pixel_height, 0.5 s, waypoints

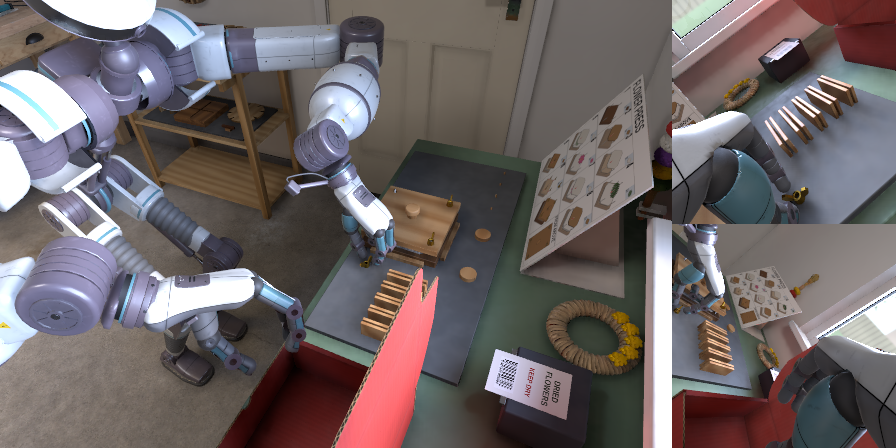R -133 532 345, 42 88 -22, 86 -31 42, 46, tips 22 25 153, 30 92 154, 6 91 154. L 21 705 676, 2 100 -1, -81 2 59, 5, tips 22 -40 153, 24 -76 155, 8 -54 93. Base. Camera 740, -5 67 74, 100 7 0

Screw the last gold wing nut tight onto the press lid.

R265347208500500500501t500500500i500501500m500500500 L369254034500500500495t500494500i501505500m500500500 B500500500
